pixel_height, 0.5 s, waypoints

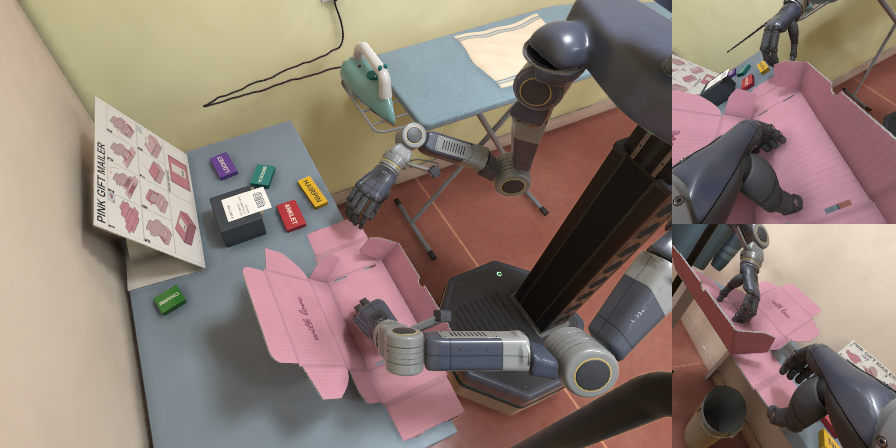R 47 908 661, -35 87 -35, -50 -49 -72, 48, tips 15 16 124, 21 78 125, 4 79 125, -12 79 122, -27 81 109. L 75 937 380, 11 99 7, 46 2 -89, 78, tips 11 -1 124, 21 -94 126, 3 -93 124, -12 -95 122, -27 -94 107. Base. Camera 954, -3 81 58, 100 3 0

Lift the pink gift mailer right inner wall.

R365218044501503501500t500500500i500500500r500500500 L385329005500500497501t504501500i500500500m501500501r500500500l500499500 B500500500
